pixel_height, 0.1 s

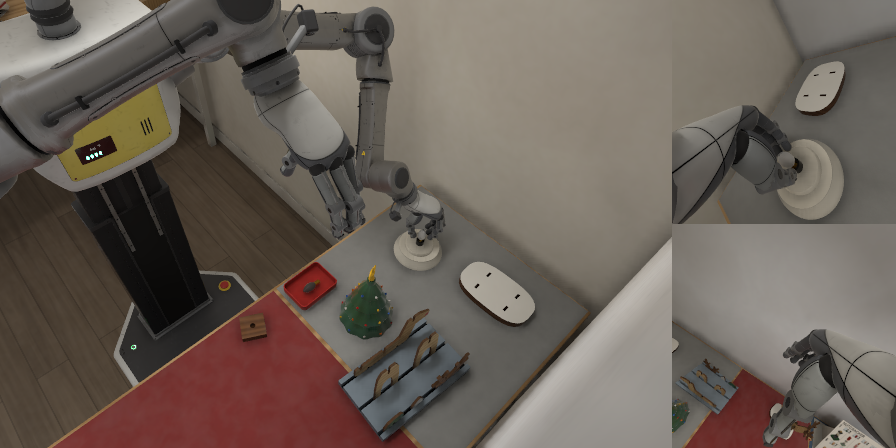R -10 460 419, 0 100 0, 67 0 -74, 104, tips 9 -10 133, 25 112 135, 7 113 135, -11 113 131. L 253 1030 786, -1 100 -2, -100 -1 -7, 26, tips 15 -30 134, 24 -73 135, 7 -71 135, -11 -72 132. Base. Camera 1111, 2 78 62, 100 -2 0

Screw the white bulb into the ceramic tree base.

R320190650 L421233081502468500496t500498500i500500500m500500501r500501500 B500500500
